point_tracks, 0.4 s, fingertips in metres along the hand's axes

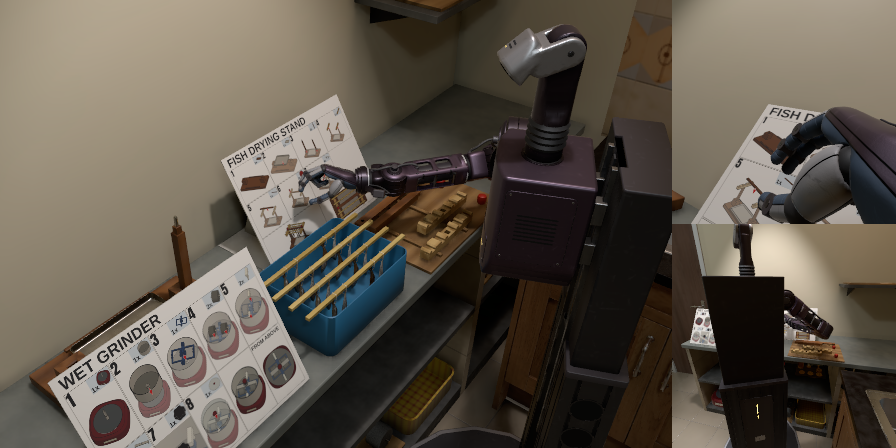R -64 -68 1601, -79 61 7, -61 -77 -17, 25, tips 13 21 104, 20 58 105, 5 58 106, -8 34 55, -18 33 50. Base. Camera 1079, 1 -80 -60
0: (348.2, 161.2, 1.592)
1: (313.1, 200.9, 1.605)
2: (301.0, 185.7, 1.597)
3 thumb: (0.013, 0.021, 0.104)
4 index: (0.020, 0.058, 0.105)
5 middle: (0.005, 0.058, 0.106)
6 ring: (-0.008, 0.034, 0.055)
7 little: (-0.018, 0.033, 0.050)
base: (0.000, 0.000, 0.000)

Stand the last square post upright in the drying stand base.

0: (371.6, 155.9, 1.641)
1: (338.7, 194.6, 1.669)
2: (327.4, 179.8, 1.673)
3 thumb: (0.013, 0.020, 0.104)
4 index: (0.021, 0.058, 0.105)
